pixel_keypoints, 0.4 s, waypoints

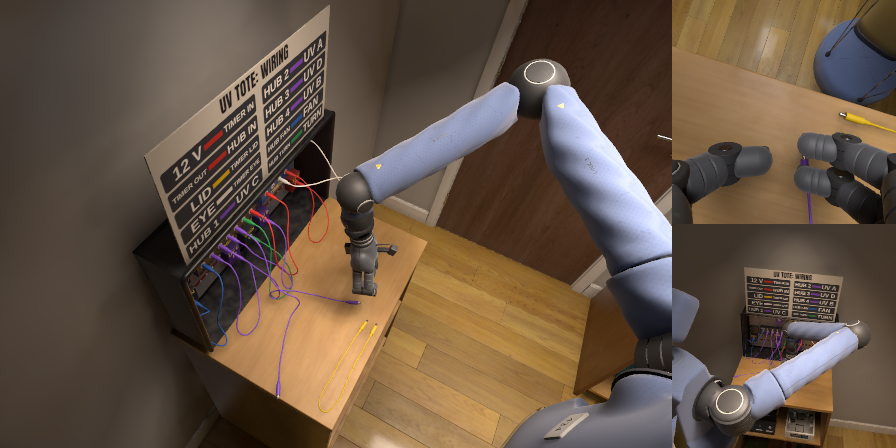R 97 160 1209, 18 68 71, -25 73 -64, 19, tips 0 -21 159, 15 20 160, -15 20 160. Base. Camera 1132, 7 -61 -79

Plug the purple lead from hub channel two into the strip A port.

R505571514516597514519610518t500500500i500500500m500500500 B500500500
